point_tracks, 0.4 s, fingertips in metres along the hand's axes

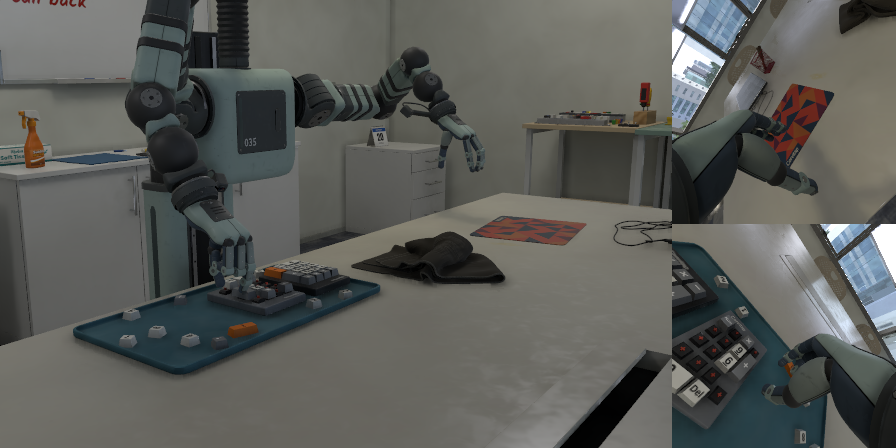R -145 81 993, 0 98 21, 78 13 -61, 20, tips 13 17 104, 13 61 105, 6 37 62, -8 34 55. L 278 -134 1636, 1 98 20, -73 -13 67, 77, tips 12 6 104, 17 -82 106, 4 -85 105, -11 -85 102. Base. Camera 334, -1 -98 -20
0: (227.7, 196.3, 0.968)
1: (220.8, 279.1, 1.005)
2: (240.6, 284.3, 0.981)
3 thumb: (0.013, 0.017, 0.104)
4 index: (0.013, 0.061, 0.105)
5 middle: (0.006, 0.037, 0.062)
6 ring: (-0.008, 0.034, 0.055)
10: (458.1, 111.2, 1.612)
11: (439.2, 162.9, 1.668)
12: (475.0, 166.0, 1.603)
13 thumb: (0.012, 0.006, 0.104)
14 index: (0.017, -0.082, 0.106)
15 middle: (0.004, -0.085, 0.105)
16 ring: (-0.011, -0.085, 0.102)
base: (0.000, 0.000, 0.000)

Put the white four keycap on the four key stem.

0: (194.5, 209.5, 0.888)
1: (189.7, 299.4, 0.923)
2: (207.6, 304.8, 0.902)
3 thumb: (0.013, 0.021, 0.104)
4 index: (0.013, 0.056, 0.105)
5 middle: (0.005, 0.037, 0.062)
6 ring: (-0.008, 0.034, 0.056)
10: (457.9, 111.1, 1.611)
11: (439.1, 162.8, 1.668)
12: (475.0, 166.0, 1.603)
14 index: (0.018, -0.085, 0.105)
16 ring: (-0.011, -0.084, 0.102)
